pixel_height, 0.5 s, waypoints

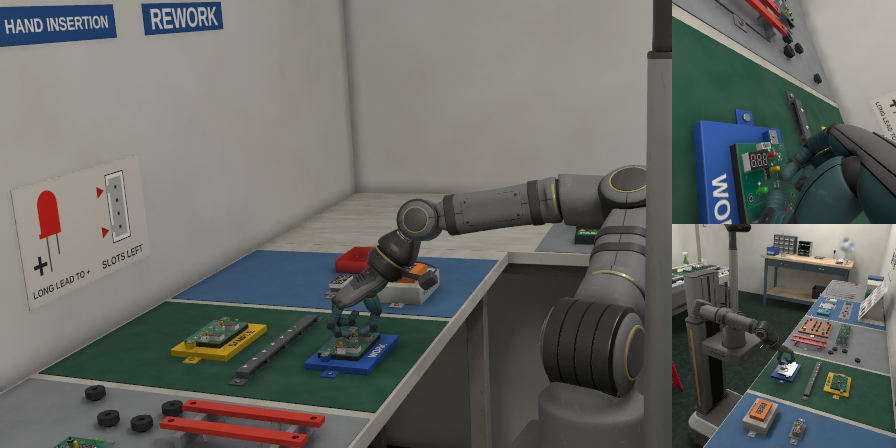R -7 493 1313, -8 98 19, -97 -4 -23, 5, tips 15 27 91, 15 52 91, 5 36 62. Camera 527, -2 23 97, 100 7 0

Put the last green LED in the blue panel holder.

R325325040498578498500t500500500i500500501m500500501
